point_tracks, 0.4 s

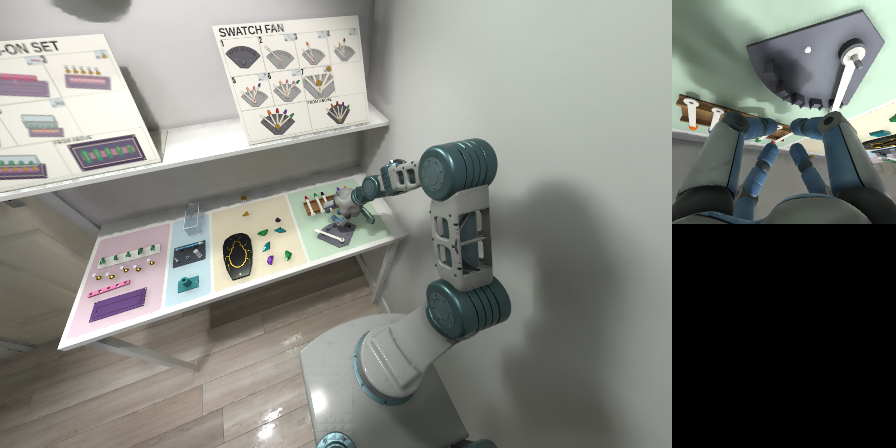R -6 -50 893, -50 23 84, -87 -9 -49, 31, tips 0 -25 157, 25 0 157, 0 24 157, -24 0 157. Base. Camera 726, 0 -64 -77
0: (350.3, 200.6, 0.792)
1: (338.9, 210.9, 0.905)
2: (327.7, 209.4, 0.880)
3: (0.000, -0.025, 0.157)
4: (0.025, 0.000, 0.157)
5: (0.000, 0.024, 0.157)
6: (-0.024, 0.000, 0.157)
base: (0.000, 0.000, 0.000)

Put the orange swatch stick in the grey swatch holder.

0: (352.6, 193.0, 0.816)
1: (345.4, 202.9, 0.934)
2: (333.9, 198.9, 0.918)
5: (0.000, 0.025, 0.157)
6: (-0.026, 0.000, 0.157)
